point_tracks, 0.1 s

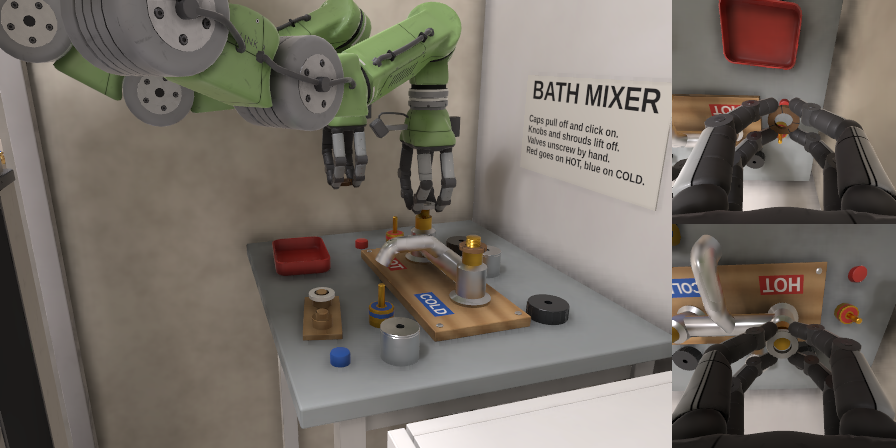R 142 -35 855, 2 95 30, -26 -29 92, 11, tips 19 -14 146, 18 13 146, -18 12 146, -18 -16 146. L 14 -79 933, 2 95 31, -26 -29 92, 10, tips 19 12 145, 18 -14 146, -18 -14 146, -18 14 146. Base. Camera 341, -2 -95 -30
0: (426.1, 126.1, 0.819)
1: (427.3, 203.7, 0.841)
2: (419.5, 198.9, 0.870)
3: (0.019, -0.014, 0.146)
4: (0.018, 0.013, 0.146)
5: (-0.018, 0.012, 0.146)
6: (-0.018, -0.016, 0.146)
10: (341.9, 108.4, 0.896)
11: (340.6, 176.1, 0.947)
12: (345.2, 179.8, 0.919)
13: (0.019, 0.012, 0.145)
14: (0.018, -0.014, 0.146)
15: (-0.018, -0.014, 0.146)
16: (-0.018, 0.014, 0.146)
base: (0.000, 0.000, 0.000)

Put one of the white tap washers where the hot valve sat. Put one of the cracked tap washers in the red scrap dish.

0: (425.3, 135.3, 0.822)
1: (425.2, 211.5, 0.849)
2: (420.1, 208.2, 0.868)
3: (0.018, -0.007, 0.143)
4: (0.020, 0.001, 0.141)
5: (-0.016, 0.003, 0.143)
6: (-0.016, -0.005, 0.142)
10: (341.8, 108.4, 0.896)
11: (341.3, 176.7, 0.942)
12: (344.3, 179.2, 0.924)
13: (0.019, 0.003, 0.141)
14: (0.018, 0.001, 0.139)
15: (-0.018, -0.001, 0.140)
16: (-0.018, -0.001, 0.139)
